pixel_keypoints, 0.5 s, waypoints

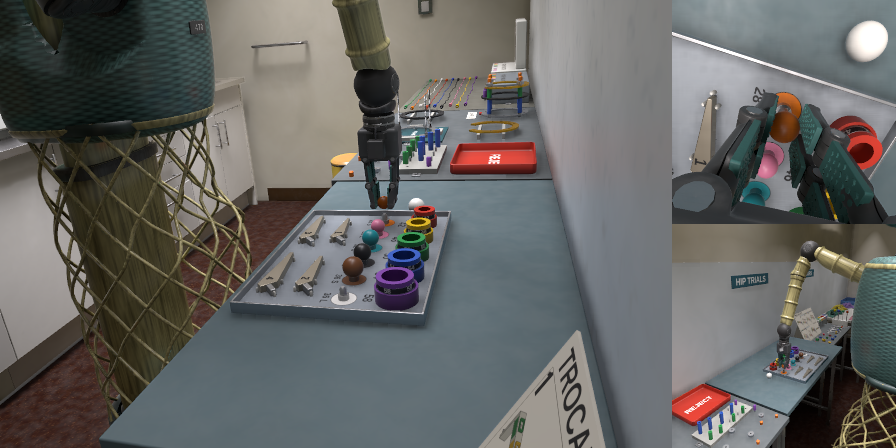R 99 -56 1149, 9 93 35, 96 1 -28, 23. Base. Camera 431, -9 -93 -35

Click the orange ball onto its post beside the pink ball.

R543392507542475504551475510 B500500500
